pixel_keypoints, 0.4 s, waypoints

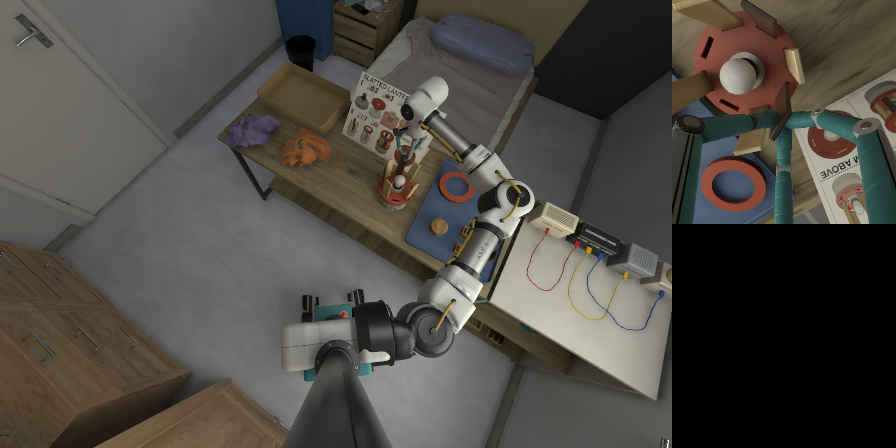R 277 -271 996, 1 36 93, 15 -92 36, 1, tips 0 -10 199, 5 2 197, -4 2 197. Base. Camera 1837, 0 -36 -93

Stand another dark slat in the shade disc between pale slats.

R574372532565409524567395533t500529487i488479490m513477490 B500500500
